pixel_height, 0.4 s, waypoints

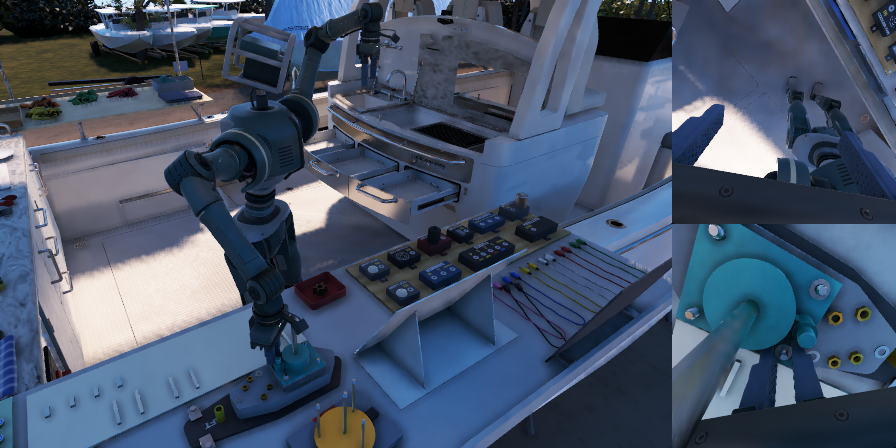R -149 780 719, 0 100 0, -28 0 -96, 16. L 115 330 1574, 0 100 0, -31 0 -95, 110. Base. Camera 865, 0 51 86, 100 0 0

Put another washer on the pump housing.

R272354088500500500514 B500500500
